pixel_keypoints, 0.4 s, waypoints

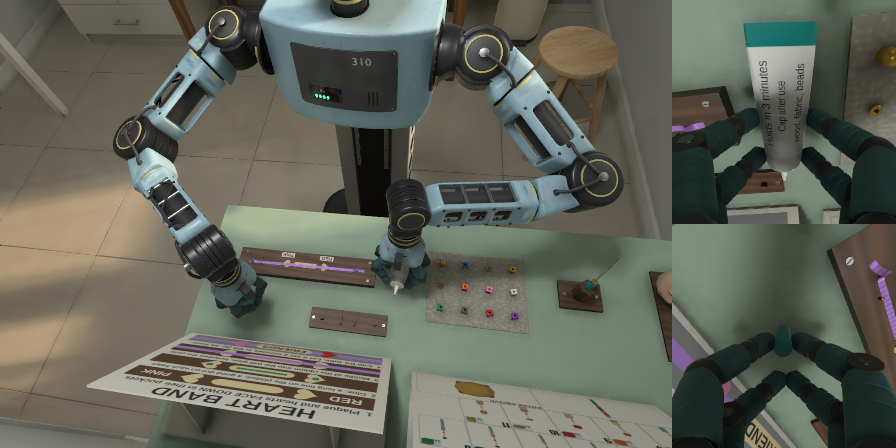R -183 156 879, 11 51 86, 61 -71 35, 11, tips 19 -14 131, 19 13 131, -19 8 131, -19 -5 131. L 131 103 880, 5 60 80, 95 21 -22, 33, tips 19 24 131, 19 -26 131, -19 -22 131, -19 22 131. Base. Camera 862, -10 -50 -86

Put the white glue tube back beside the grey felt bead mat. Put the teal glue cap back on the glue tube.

R373533436407585433412568433t500501500i500499499m500498499r500502499 L553549419542580453531555447t500498500i500504499m500502499r500498499 B500500500
